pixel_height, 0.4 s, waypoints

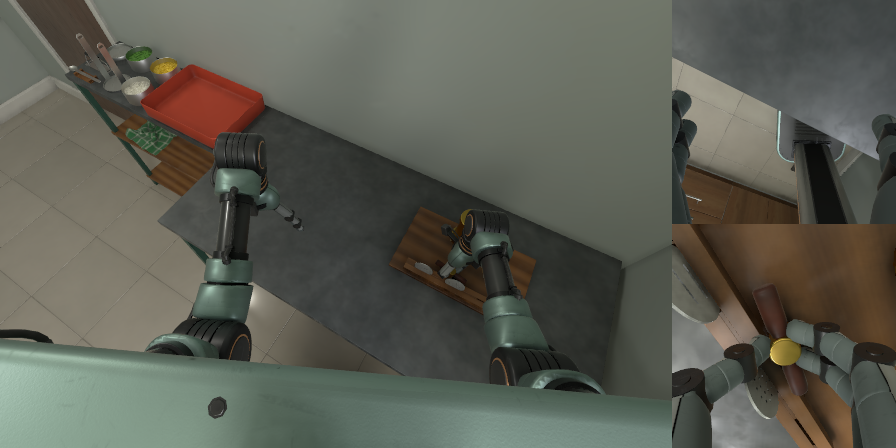R 312 820 332, 0 100 0, 82 0 57, 12, tips 0 -17 144, 12 10 145, -12 15 146. L -159 644 374, 0 100 0, 100 0 -8, 126, tips 0 75 145, 12 -74 147, -12 -74 147. Base. Camera 862, 0 86 50, 100 0 0

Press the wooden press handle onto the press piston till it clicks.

R456260078500505499488t500519491i500486494m500483493 L266223218500500500500 B500500500
